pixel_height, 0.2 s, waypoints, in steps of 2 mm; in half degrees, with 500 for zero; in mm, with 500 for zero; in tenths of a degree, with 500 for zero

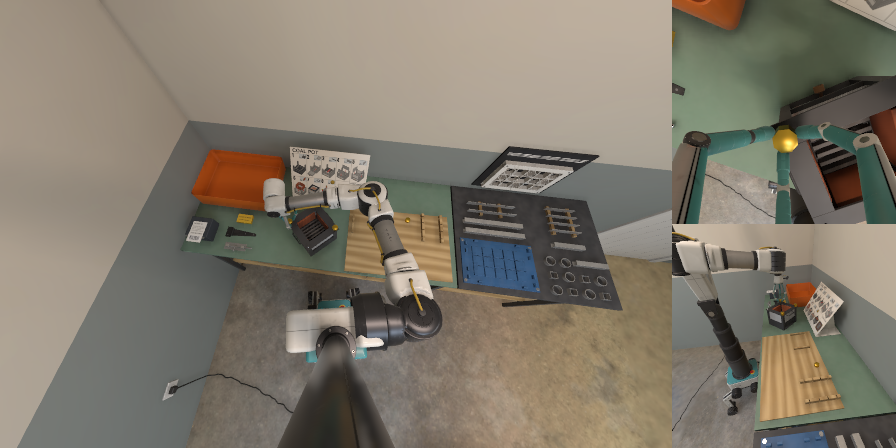R -233 1022 441, 0 100 0, 96 0 -28, 25, tips 0 -19 199, 17 12 200, -15 8 199. Base. Camera 1976, 0 92 39, 100 0 0

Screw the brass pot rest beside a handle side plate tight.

R288221477500558500486t500508497i488491496m511495496 B500500500
